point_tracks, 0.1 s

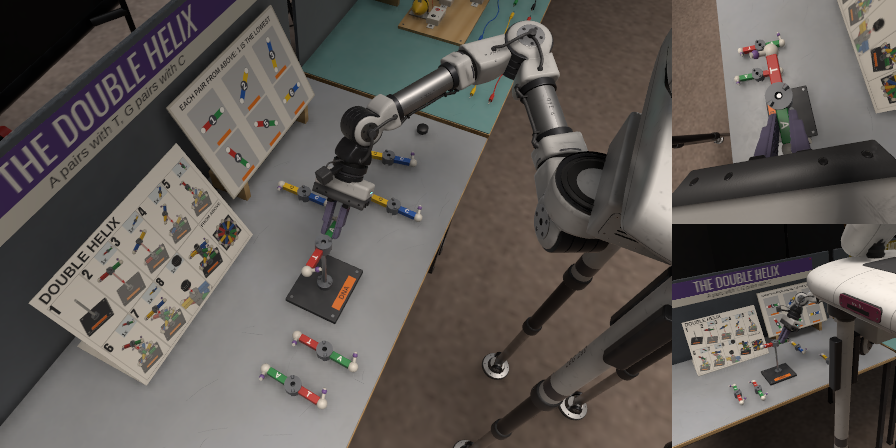R -10 13 1015, -26 88 39, -89 -37 25, 15. Base. Camera 1803, 0 -56 -83
0: (345.9, 175.8, 0.969)
1: (337.8, 232.3, 1.011)
2: (322.8, 226.0, 1.020)
base: (0.000, 0.000, 0.000)

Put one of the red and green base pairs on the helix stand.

0: (345.7, 176.7, 0.970)
1: (334.6, 231.6, 1.015)
2: (326.1, 227.9, 1.020)
